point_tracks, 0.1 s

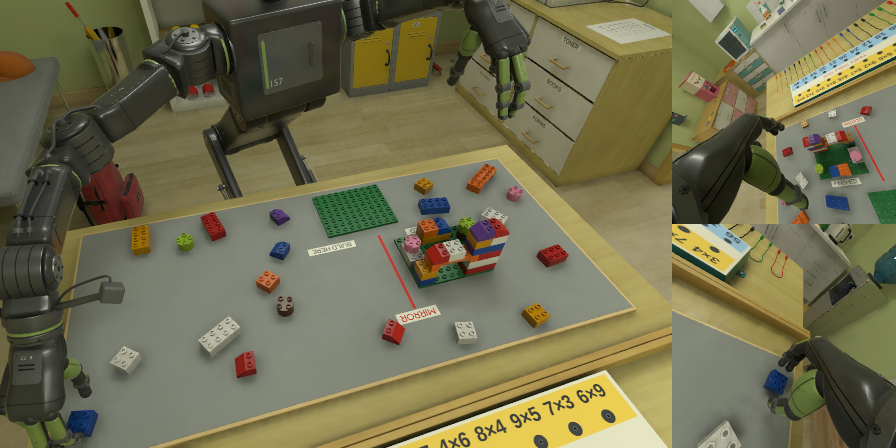R -368 269 604, -1 69 73, 6 73 -69, 48, tips 15 15 124, 24 78 126, 6 78 125, -10 41 66, -21 39 60. L 227 -206 675, -1 70 72, -54 -61 58, 96, tips 15 12 123, 23 -106 124, 6 -106 125, -10 -40 66, -21 -39 60. Base. Camera 673, 1 -70 -71
0: (32.9, 376.3, 0.517)
1: (83.6, 388.6, 0.627)
2: (66.7, 437.8, 0.581)
3: (0.015, 0.015, 0.124)
4: (0.024, 0.078, 0.126)
5: (0.006, 0.078, 0.125)
6: (-0.010, 0.041, 0.066)
7: (-0.021, 0.039, 0.060)
10: (499.6, 13.5, 0.589)
11: (452.3, 78.0, 0.709)
12: (506.1, 109.5, 0.641)
13: (0.015, 0.012, 0.123)
14: (0.023, -0.106, 0.124)
15: (0.006, -0.106, 0.125)
16: (-0.010, -0.040, 0.066)
17: (-0.021, -0.039, 0.060)
base: (0.000, 0.000, 0.000)

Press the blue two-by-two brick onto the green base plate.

0: (31.2, 382.7, 0.519)
1: (80.8, 396.7, 0.627)
2: (65.7, 441.3, 0.585)
3: (0.015, 0.021, 0.123)
4: (0.024, 0.075, 0.125)
5: (0.006, 0.075, 0.124)
6: (-0.010, 0.041, 0.065)
7: (-0.021, 0.039, 0.059)
10: (499.6, 13.5, 0.589)
11: (452.3, 78.0, 0.709)
12: (506.0, 109.4, 0.641)
16: (-0.010, -0.041, 0.067)
